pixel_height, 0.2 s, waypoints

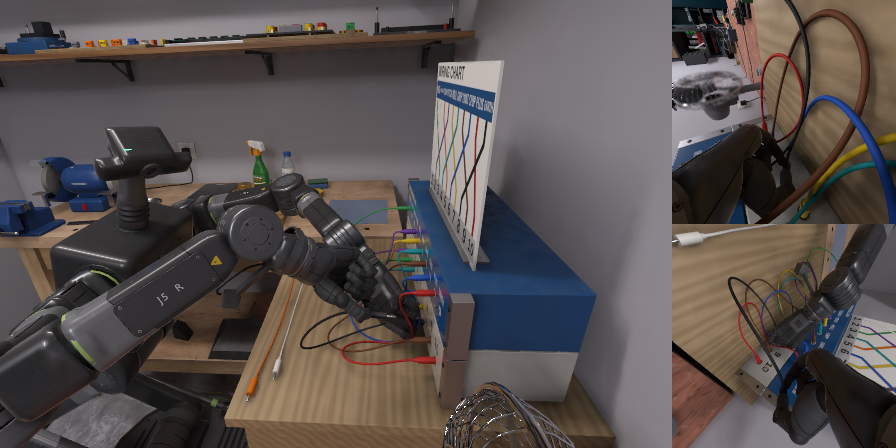R 43 336 418, 74 56 -38, 24 31 92, 1, tips 18 35 106, 18 57 108, 7 46 63, -11 43 55, -22 42 50. L 144 475 563, 82 57 0, 11 -16 98, 1, tips 19 -35 106, 18 -56 108, 7 -45 63, -10 -43 56, -22 -42 51. Base. Camera 513, -2 41 91, 100 4 0

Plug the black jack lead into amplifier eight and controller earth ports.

R374314176500500500499t500507496i501492496m500500500r500500500l500500500 L420321036500499500499t502478486i505520486m500500500r500500500l501500499 B500500500
